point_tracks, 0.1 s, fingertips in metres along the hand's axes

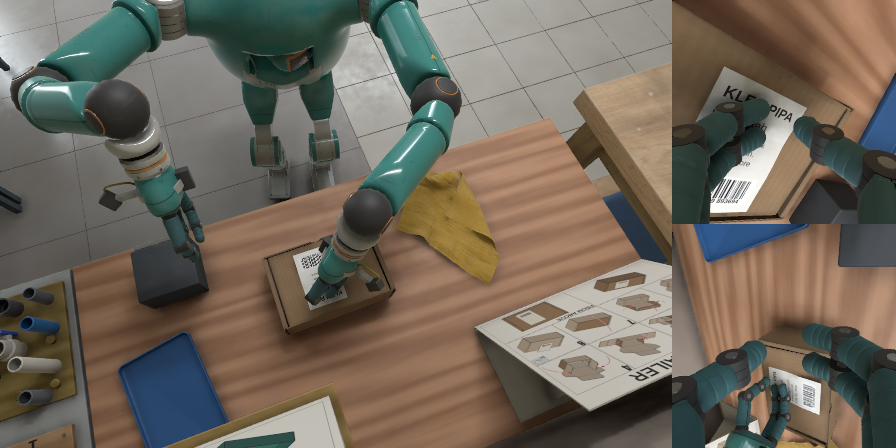R -233 34 652, 16 75 64, -30 -58 76, 24, tips 0 -21 145, 12 20 146, -12 20 146. L -28 131 760, -32 63 71, -57 47 -67, 18, tips 0 15 145, 12 -18 149, -12 -21 148. Base. Camera 1646, 1 -36 -93
0: (157.9, 183.5, 0.575)
1: (191.2, 252.7, 0.635)
2: (190.4, 235.6, 0.669)
3 thumb: (0.000, -0.021, 0.145)
4 index: (0.012, 0.020, 0.146)
5 middle: (-0.012, 0.020, 0.146)
10: (341.3, 256.2, 0.675)
11: (314.3, 298.5, 0.748)
12: (326.2, 286.7, 0.773)
13 thumb: (0.000, 0.015, 0.145)
14 index: (0.012, -0.018, 0.149)
15 middle: (-0.012, -0.021, 0.148)
base: (0.000, 0.000, 0.000)

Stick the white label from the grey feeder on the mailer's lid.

0: (158.4, 183.6, 0.575)
1: (191.7, 252.8, 0.635)
2: (190.9, 235.7, 0.669)
10: (341.6, 254.1, 0.671)
11: (315.6, 300.7, 0.739)
12: (329.8, 283.1, 0.773)
13 thumb: (0.000, 0.015, 0.146)
14 index: (0.012, -0.039, 0.152)
15 middle: (-0.012, -0.024, 0.150)
